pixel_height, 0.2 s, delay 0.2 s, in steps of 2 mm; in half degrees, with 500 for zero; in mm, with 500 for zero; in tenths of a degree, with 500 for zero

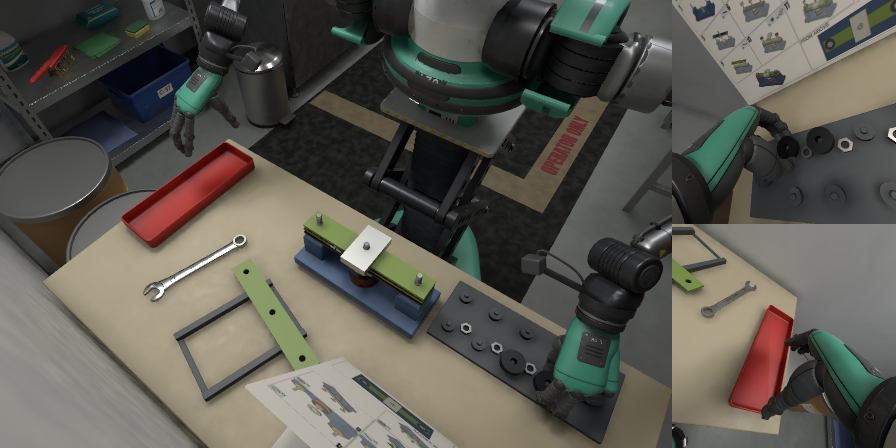R -276 586 669, 1 100 -1, -74 1 -67, 96, tips 15 -12 123, 21 106 124, 4 106 125, -13 107 122, -28 104 102. L 305 672 191, 0 100 0, 35 0 94, 30, tips 15 -23 124, 24 -68 125, 6 -68 125, -10 -42 56, -22 -42 51. Base. Camera 1542, -2 80 60, 100 3 0

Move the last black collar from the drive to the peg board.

R210135478t500500500 L548381436500499500503t500502500i500498500m500498500r500501501l500500501 B500500500
